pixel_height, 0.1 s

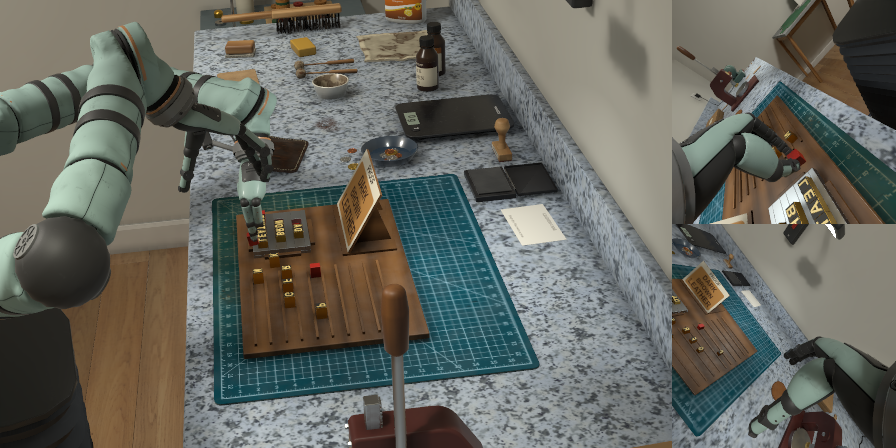R -181 626 1247, 0 100 0, 96 0 27, 81, tips 13 -10 103, 18 89 104, 3 90 105. L -189 882 1561, 0 100 -2, -10 2 99, 1, tips 13 -29 104, 13 -49 106, 6 -37 53. Base. Camera 952, -3 49 87, 100 6 0

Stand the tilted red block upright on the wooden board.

R223177326500500500500 L250240062498500514499t502486494i503515494m500500500
